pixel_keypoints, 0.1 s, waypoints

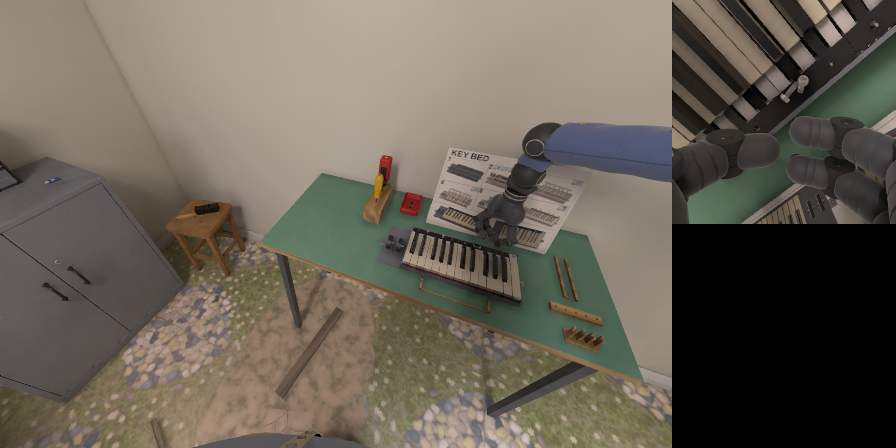R 533 51 869, 2 73 69, -35 -64 69, 5, tips 0 -14 158, 15 13 160, -15 13 160. Base. Camera 704, -1 -73 -69

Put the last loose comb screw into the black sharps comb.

R664483497653528491647517501t500500500i500501500m500501500 B500500500
